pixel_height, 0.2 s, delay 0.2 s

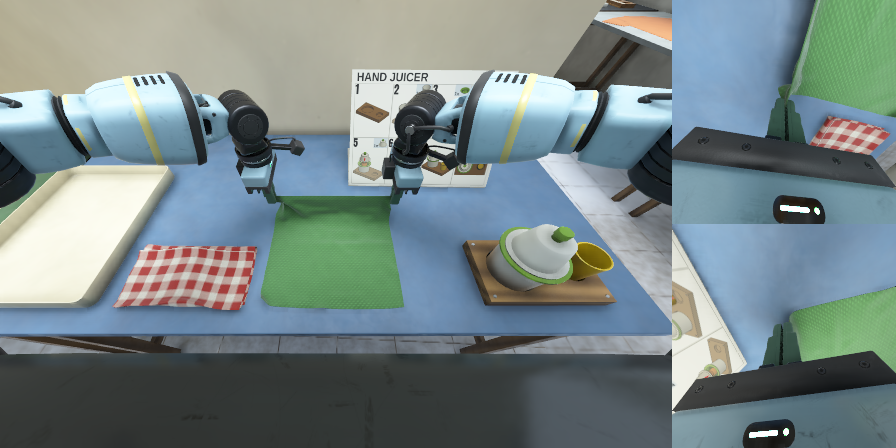R 147 414 381, 0 100 2, -1 2 -100, 2. L -161 414 384, 1 100 2, 1 2 -100, 2. Base. Head 0 54. Camera 495, 0 81 59, 100 0 0

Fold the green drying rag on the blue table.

R403217114505500500498 L260216111504500500499 B500500500 E499500
